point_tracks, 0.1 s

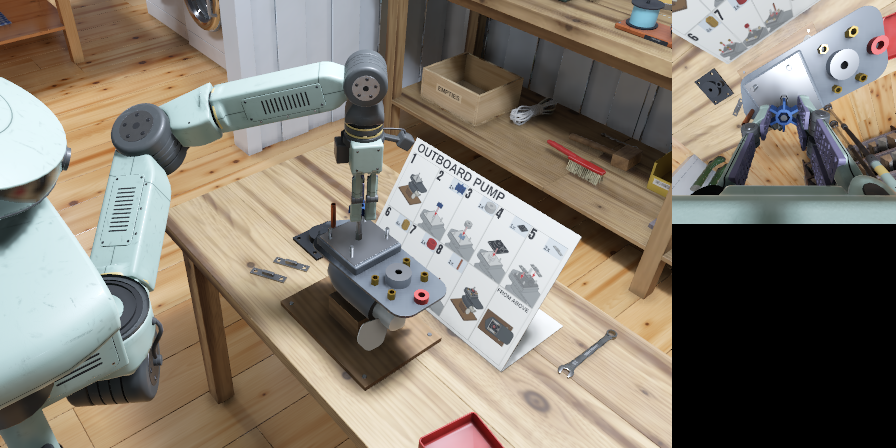R 45 -36 1163, -1 77 63, 14 63 -77, 33. Base. Camera 1008, 0 -78 -63
0: (362.1, 145.9, 1.087)
1: (357.4, 194.3, 1.183)
2: (362.6, 212.0, 1.143)
base: (0.000, 0.000, 0.000)

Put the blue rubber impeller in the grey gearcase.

0: (362.0, 148.6, 1.091)
1: (357.6, 197.4, 1.185)
2: (362.2, 213.7, 1.148)
